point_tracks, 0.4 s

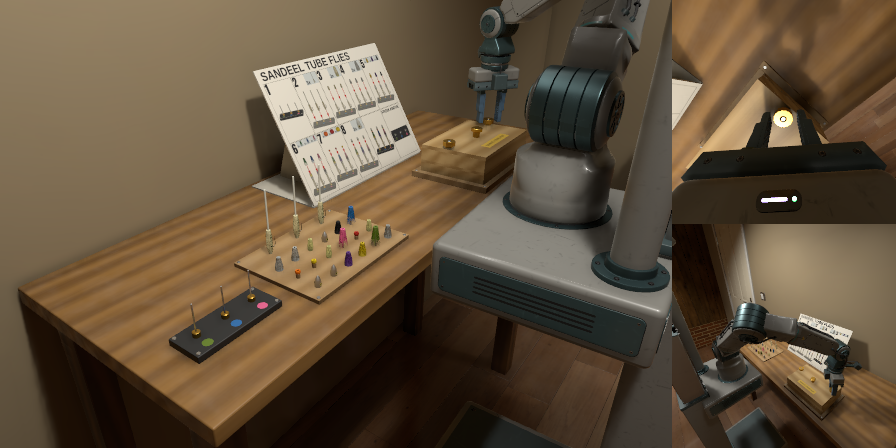R 383 -268 1343, 2 89 46, 98 -10 14, 36. Base. Camera 480, -3 -89 -46
0: (493.3, 67.1, 1.288)
1: (477.2, 116.8, 1.339)
2: (498.4, 115.3, 1.347)
base: (0.000, 0.000, 0.000)

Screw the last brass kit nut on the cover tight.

0: (492.5, 69.4, 1.291)
1: (483.3, 118.4, 1.345)
2: (490.9, 117.9, 1.348)
